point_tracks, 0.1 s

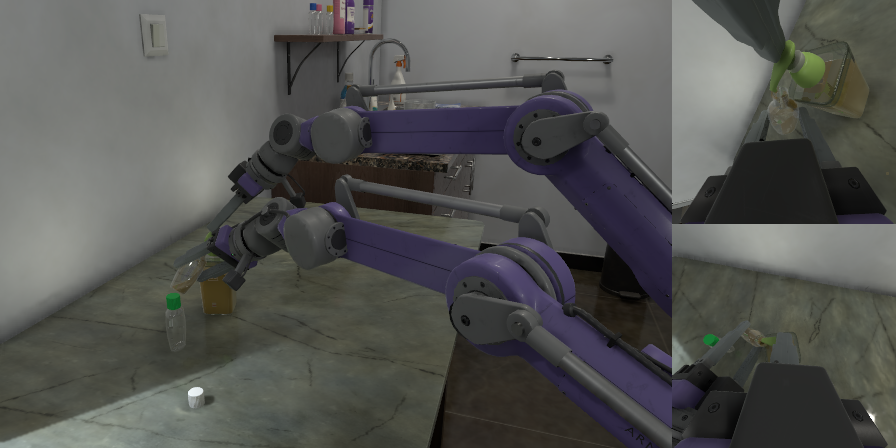R -228 2 1028, -67 63 39, 23 -33 92, 0. L -263 82 996, -76 34 55, 64 54 55, 42. Camera 524, 1 -94 -33
0: (252.9, 181.8, 0.981)
1: (211.8, 225.6, 1.019)
2: (216.4, 222.2, 1.037)
10: (234.6, 247.4, 0.930)
11: (204.3, 276.2, 1.014)
12: (177.6, 259.4, 0.979)

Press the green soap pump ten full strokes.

0: (252.0, 186.7, 0.985)
1: (211.7, 231.0, 1.023)
2: (216.3, 227.4, 1.042)
10: (234.1, 248.0, 0.932)
11: (202.7, 276.0, 1.014)
12: (178.5, 260.9, 0.982)
